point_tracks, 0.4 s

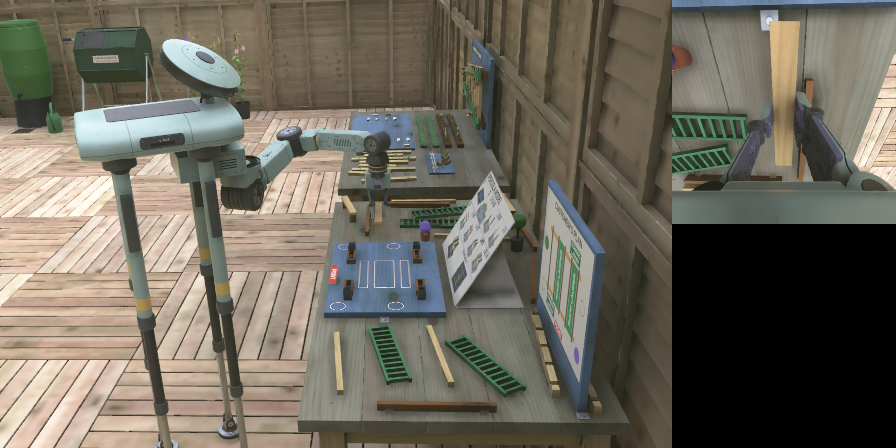R 147 -42 2332, 4 92 39, -100 1 9, 23. Base. Camera 962, -4 -92 -39
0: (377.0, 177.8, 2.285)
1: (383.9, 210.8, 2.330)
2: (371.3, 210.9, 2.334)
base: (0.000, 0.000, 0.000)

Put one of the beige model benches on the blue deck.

0: (383.3, 183.8, 2.199)
1: (386.9, 217.8, 2.245)
2: (380.8, 217.9, 2.247)
